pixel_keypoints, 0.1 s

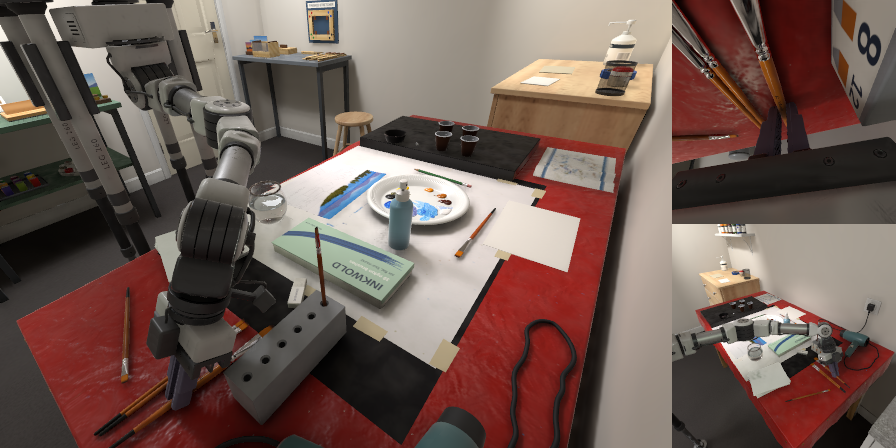R -201 216 412, -29 93 23, 72 37 -59, 8. Base. Camera 417, -4 -82 -56

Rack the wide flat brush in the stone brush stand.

R354604461332725457339741467 B500500500
